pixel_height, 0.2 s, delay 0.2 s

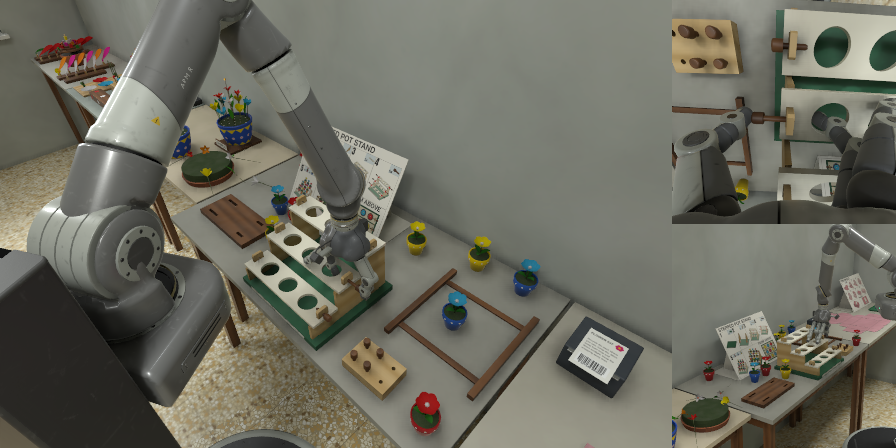R -12 724 675, 1 100 -1, -68 2 74, 80, tips 0 -55 176, 30 121 160, 0 49 178, -30 121 160. Base. Camera 856, -4 63 78, 100 6 0

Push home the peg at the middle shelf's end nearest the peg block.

R346277132500500500475t500513499i500499501m500479497r500499501 B500500500
